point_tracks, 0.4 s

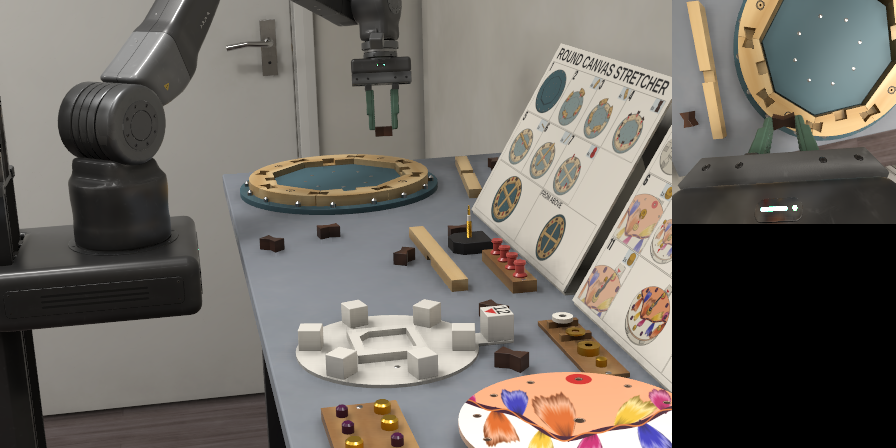R 89 -189 2103, 5 100 3, -100 4 2, 31. Base. Camera 488, -5 -96 -27
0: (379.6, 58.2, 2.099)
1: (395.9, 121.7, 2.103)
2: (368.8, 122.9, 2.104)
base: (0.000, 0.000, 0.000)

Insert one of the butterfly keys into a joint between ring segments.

0: (352.6, 60.6, 2.114)
1: (358.6, 124.3, 2.124)
2: (347.8, 124.4, 2.129)
